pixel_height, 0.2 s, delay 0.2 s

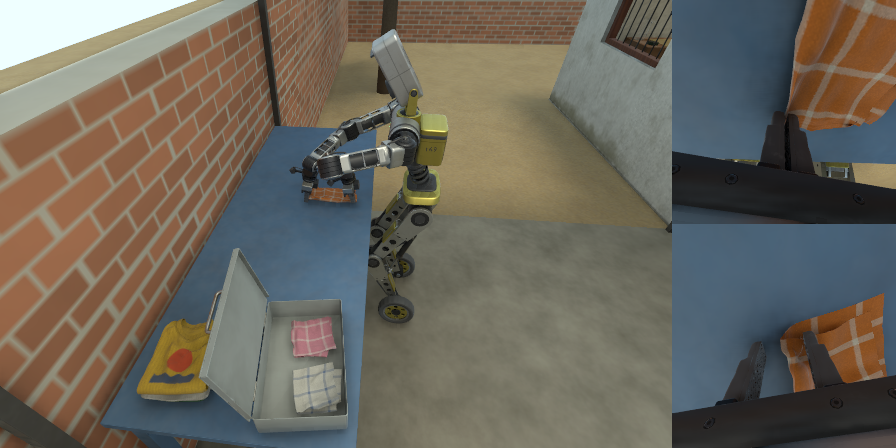R -154 986 1375, -15 97 17, 15 -15 98, 40. L 69 986 1342, 19 97 11, 15 -14 98, 2. Base. Camera 1013, -1 65 76, 100 1 0

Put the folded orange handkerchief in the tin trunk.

R306196029493500501500 L352199029494500501538 B500500500
